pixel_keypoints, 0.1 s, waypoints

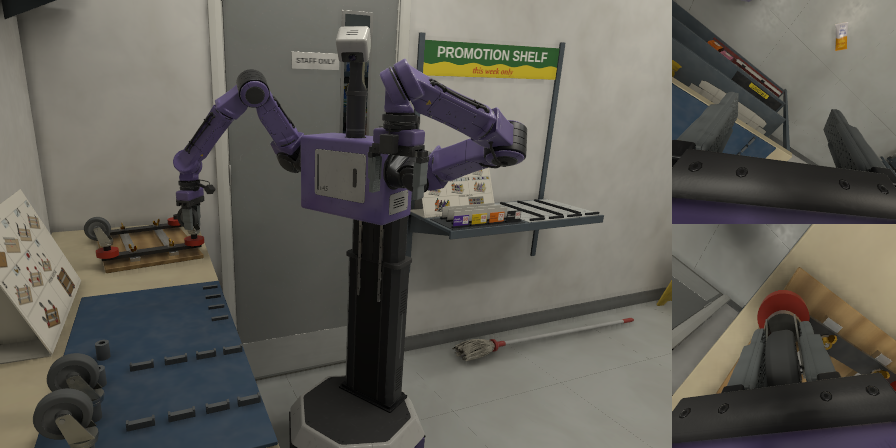R -489 2 1589, -1 96 27, -27 26 -93, 35. L 123 -71 963, -2 96 27, 78 18 -60, 94. Base. Camera 550, 2 -96 -27

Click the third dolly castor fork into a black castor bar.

R355451501361499498354504504 L562359500 B500500501
